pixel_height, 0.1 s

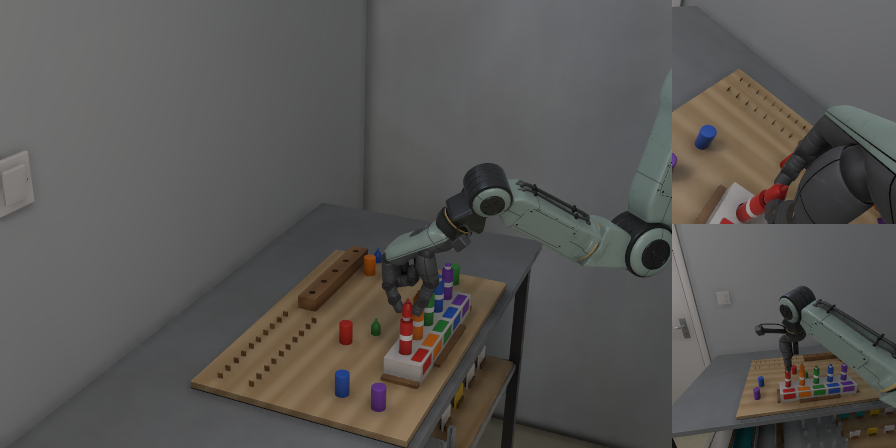R 130 751 1400, 0 100 0, -91 0 42, 4, tips 20 38 148, 21 70 150, 8 54 76, -14 51 67. Base. Camera 899, 0 39 92, 100 0 0

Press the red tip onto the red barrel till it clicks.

R406305145500500500496t501513497i502487496m500500500r500500500 B500500500
